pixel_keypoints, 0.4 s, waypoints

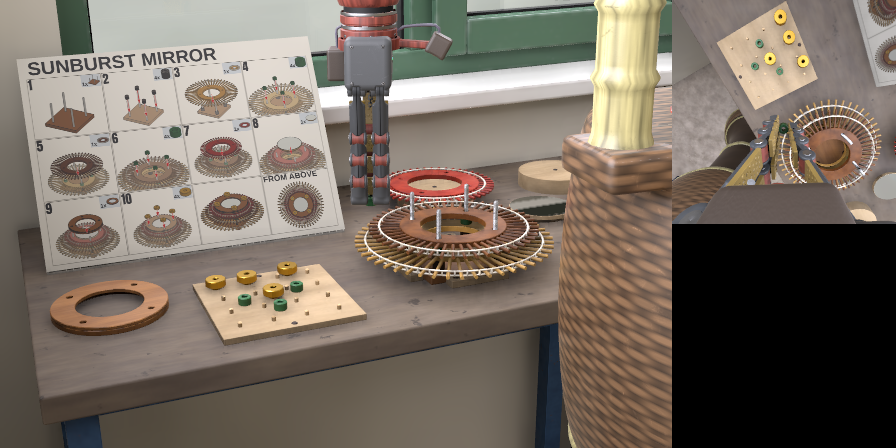R 41 -46 1124, 2 94 33, 7 -33 94, 14. Camera 474, -3 -94 -33

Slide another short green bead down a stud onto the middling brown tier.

R600294542600442544600432539
